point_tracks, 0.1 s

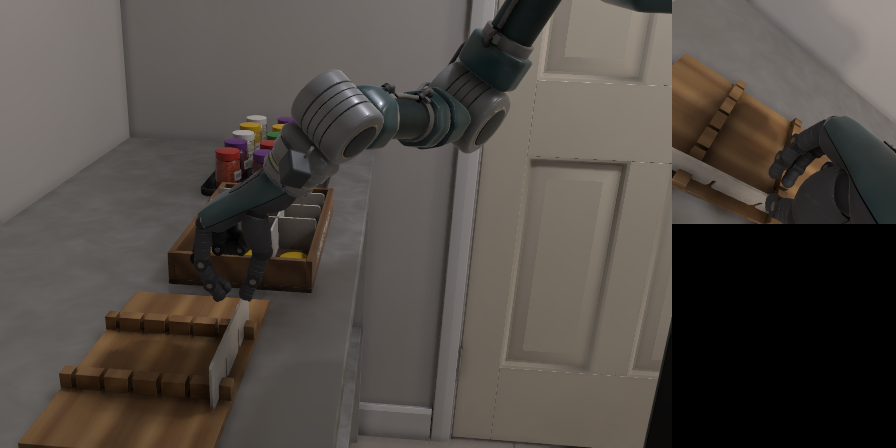R -112 69 792, -4 93 37, -98 -10 15, 12, tips 15 33 124, 24 60 125, 6 60 125, -10 40 66, -21 39 59. Base. Camera 446, 3 -93 -36
0: (231.4, 182.2, 0.749)
1: (246.8, 288.0, 0.790)
2: (218.7, 284.6, 0.795)
3: (0.015, 0.033, 0.124)
4: (0.024, 0.060, 0.125)
5: (0.006, 0.060, 0.125)
6: (-0.010, 0.040, 0.066)
7: (-0.021, 0.039, 0.059)
base: (0.000, 0.000, 0.000)

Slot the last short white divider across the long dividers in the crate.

0: (229.8, 189.4, 0.731)
1: (245.7, 296.6, 0.773)
2: (216.8, 294.4, 0.776)
5: (0.006, 0.059, 0.125)
